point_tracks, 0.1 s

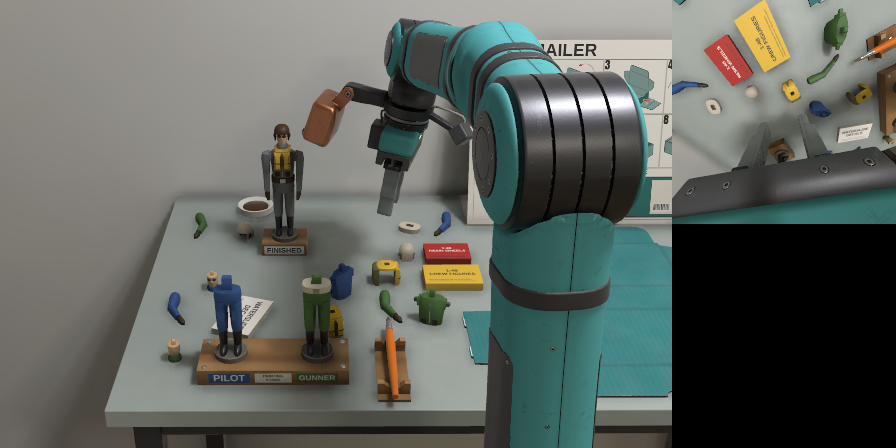R 77 -35 1349, -16 88 45, -25 40 -88, 40. Base. Camera 718, 0 -89 -46
0: (404.2, 122.8, 1.295)
1: (391.9, 191.4, 1.375)
2: (383.9, 207.1, 1.322)
base: (0.000, 0.000, 0.000)

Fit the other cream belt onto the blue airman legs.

0: (407.8, 117.8, 1.360)
1: (404.2, 184.0, 1.440)
2: (394.1, 199.1, 1.389)
